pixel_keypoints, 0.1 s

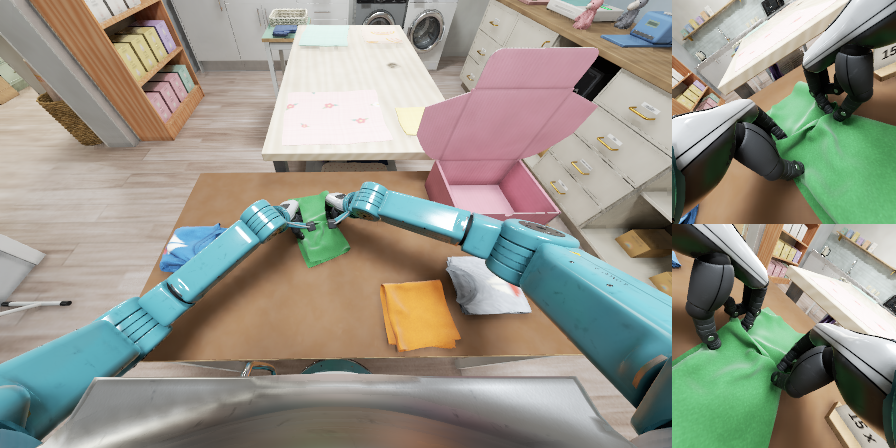R -17 -7 685, -20 61 77, -39 -77 51, 0, tips 17 38 122, 17 54 123, 7 45 63. L -105 10 667, 20 53 82, 12 82 -56, 21, tips 16 -17 125, 16 -61 126, 7 -44 74. Base. Head 0 54. Camera 1365, 0 -58 -81

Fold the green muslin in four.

R502456508496502503492490510t500509497i501491497m500500500 L449468506464511510464498502t500493499i501507499m500500500 B500500500
